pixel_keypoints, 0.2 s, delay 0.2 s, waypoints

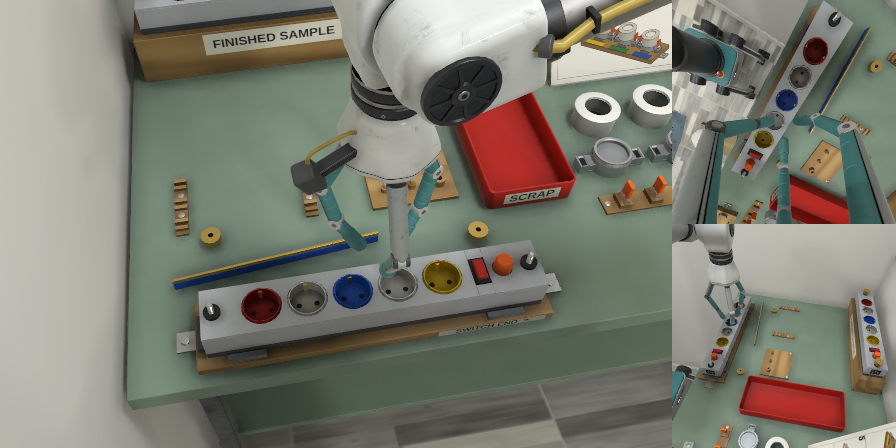R 46 24 649, 2 59 80, -17 -79 59, 32, tips 0 -22 199, 19 11 200, -20 11 200. Camera 645, -2 -59 -80

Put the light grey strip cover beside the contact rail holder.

R550432525555607501535489540t500475500i521513500m479513500
